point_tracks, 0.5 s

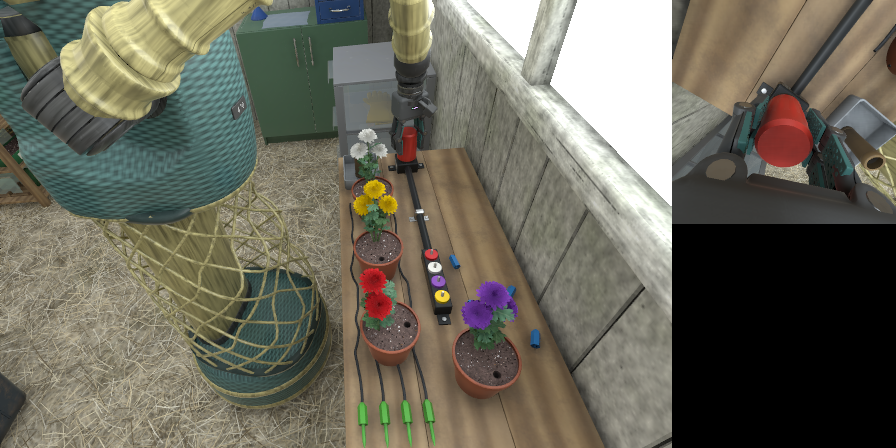R 199 -227 1018, 9 70 71, -94 29 -17, 50. Camera 657, -9 -71 -70
0: (408.6, 101.4, 0.933)
1: (417.6, 138.5, 1.024)
2: (394.9, 145.0, 1.012)

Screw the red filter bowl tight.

0: (408.6, 101.4, 0.933)
1: (423.2, 136.9, 1.027)
2: (389.2, 146.7, 1.008)
